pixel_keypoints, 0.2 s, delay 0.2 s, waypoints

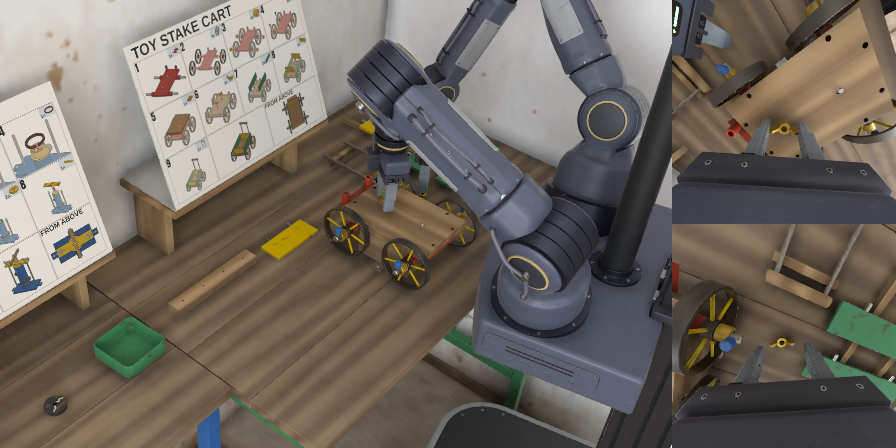R 187 -97 1888, -6 77 64, 21 -61 76, 56. L 96 -51 1734, -6 77 64, 20 63 -75, 39. Base. Camera 1967, 6 -77 -64

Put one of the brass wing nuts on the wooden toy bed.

R594359500 L554383500553476497544442502 B500500501
